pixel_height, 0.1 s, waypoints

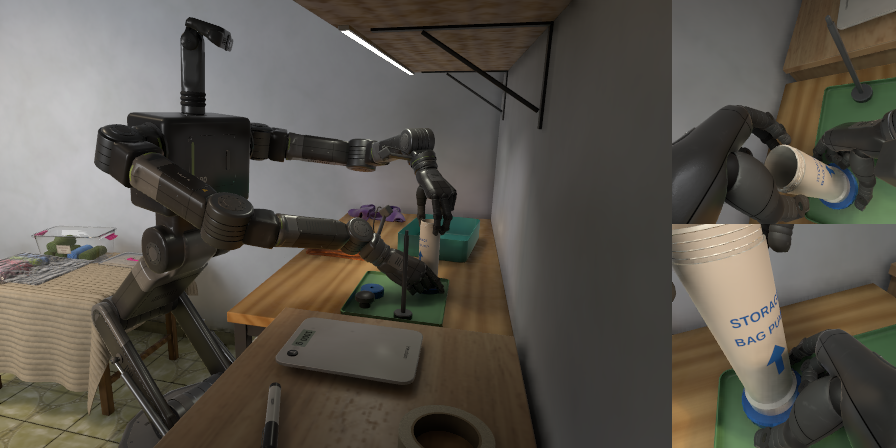R 225 418 1082, 51 72 48, 68 0 -73, 53, tips 16 0 125, 16 93 126, 6 44 67, -10 41 58, -22 40 53. L 232 269 1089, 1 100 0, -36 0 93, 58, tips 15 -10 125, 24 -83 125, 6 -83 125, -10 -41 62, -22 -41 55. Base. Camera 437, 0 24 97, 100 -1 0

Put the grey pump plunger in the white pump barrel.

R423283022499501501501t500500500i500500500m500500504r500500502l500500502 L429223173500500500501t500500500i500499500m500501500r500500502l501501502 B500501500
